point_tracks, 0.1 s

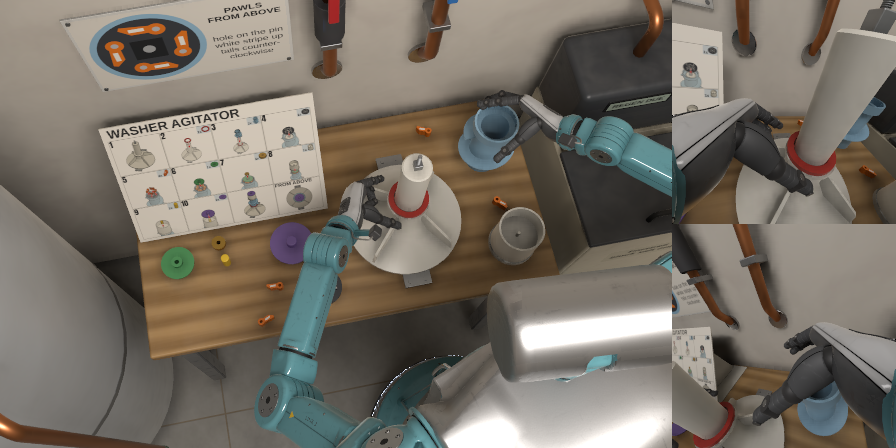R 303 -183 1422, -81 33 49, -19 -93 32, 96, tips 15 -12 123, 21 106 124, 4 106 125. L 104 -46 1482, 74 1 67, 30 89 -34, 64, tips 15 7 124, 15 -100 125, 6 -44 71. Base. Camera 1541, 0 -32 -95
0: (549.0, 103.8, 1.363)
1: (498.3, 155.9, 1.403)
2: (483.0, 103.0, 1.440)
3: (0.015, -0.012, 0.123)
4: (0.021, 0.106, 0.124)
5: (0.004, 0.106, 0.125)
10: (343.0, 198.7, 1.402)
11: (393.1, 218.7, 1.468)
12: (379.6, 182.3, 1.497)
13: (0.015, 0.007, 0.124)
14: (0.015, -0.100, 0.125)
15: (0.006, -0.044, 0.071)
base: (0.000, 0.000, 0.000)

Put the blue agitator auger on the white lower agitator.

0: (549.2, 103.9, 1.363)
1: (498.5, 156.0, 1.403)
2: (483.2, 103.1, 1.440)
10: (332.2, 199.4, 1.386)
11: (383.3, 219.8, 1.452)
12: (370.0, 182.9, 1.481)
14: (0.015, -0.101, 0.125)
15: (0.006, -0.044, 0.074)
